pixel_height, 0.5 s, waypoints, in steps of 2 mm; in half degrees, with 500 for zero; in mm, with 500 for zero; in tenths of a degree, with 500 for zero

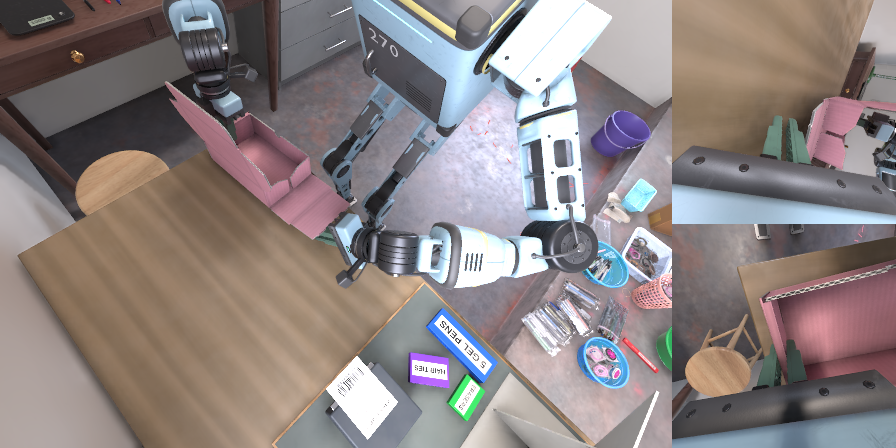R -170 644 550, 11 99 -12, 72 -16 -68, 9. L 60 659 303, -63 65 43, -47 -76 46, 8. Base. Camera 1448, 13 89 44, 99 -15 0

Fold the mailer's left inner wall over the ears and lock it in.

R231135401513500513491 L308209425480487495562 B500500500
